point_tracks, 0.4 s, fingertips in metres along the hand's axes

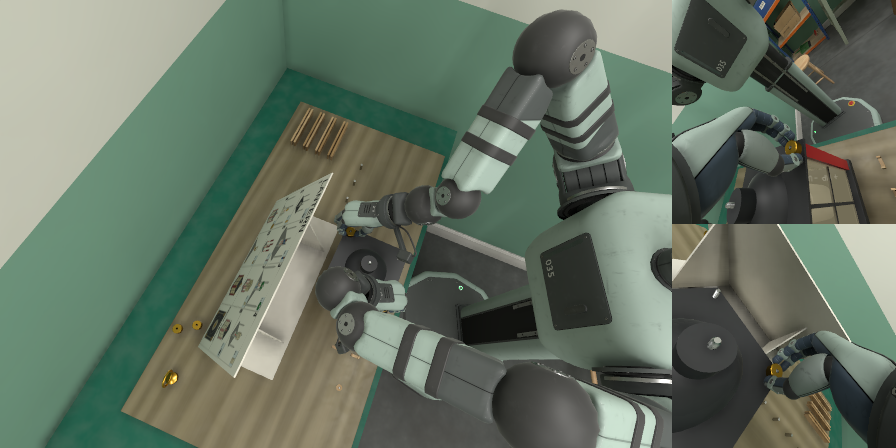R 33 15 742, -15 36 92, -96 -28 -5, 18, tips 14 23 105, 20 53 105, 5 54 106, -9 36 47. L 99 168 686, -1 37 93, -99 9 -5, 18, tips 11 -23 105, 20 -53 105, 5 -54 106, -8 -36 47. Base. Camera 880, 8 -38 -92
0: (362.5, 208.1, 0.632)
1: (358.1, 232.3, 0.743)
2: (341.9, 227.6, 0.741)
3 thumb: (0.014, 0.023, 0.105)
4 index: (0.020, 0.053, 0.105)
5 middle: (0.005, 0.054, 0.106)
6 ring: (-0.009, 0.036, 0.047)
10: (393.5, 295.7, 0.574)
11: (374.1, 306.5, 0.685)
12: (392.5, 304.5, 0.687)
13 thumb: (0.011, -0.023, 0.105)
14 index: (0.020, -0.053, 0.105)
15 middle: (0.005, -0.054, 0.106)
16 ring: (-0.008, -0.036, 0.047)
base: (0.000, 0.000, 0.000)

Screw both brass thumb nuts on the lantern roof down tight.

0: (361.7, 205.2, 0.635)
1: (359.1, 226.5, 0.750)
2: (341.2, 233.7, 0.736)
3 thumb: (0.013, 0.019, 0.105)
4 index: (0.020, 0.057, 0.105)
5 middle: (0.005, 0.058, 0.106)
10: (395.5, 297.7, 0.572)
11: (376.2, 312.7, 0.679)
12: (390.5, 297.1, 0.690)
13 thumb: (0.013, -0.020, 0.105)
14 index: (0.020, -0.056, 0.105)
15 middle: (0.006, -0.057, 0.106)
base: (0.000, 0.000, 0.001)
